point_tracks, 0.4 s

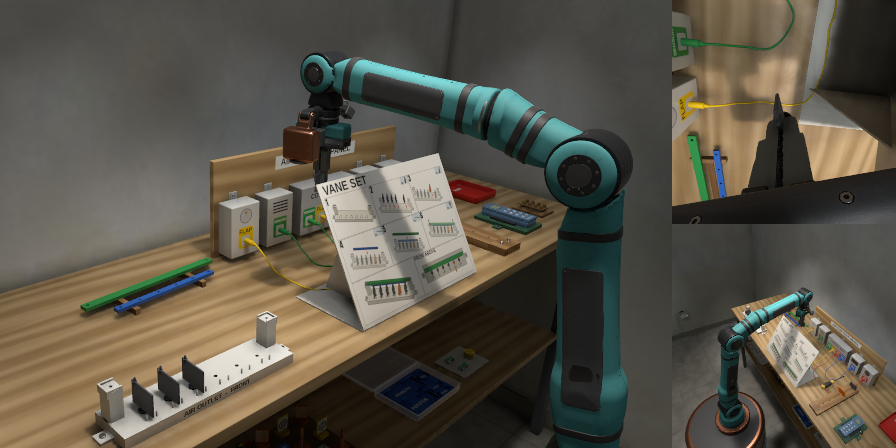R -33 -102 1396, -6 93 36, 92 19 -35, 2. Base. Camera 649, 6 -93 -36
0: (322.8, 121.4, 1.352)
1: (315.4, 175.1, 1.400)
2: (324.6, 176.8, 1.392)
base: (0.000, 0.000, 0.000)

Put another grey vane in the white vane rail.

0: (282.5, 128.7, 1.239)
1: (275.5, 187.3, 1.284)
2: (285.2, 188.6, 1.280)
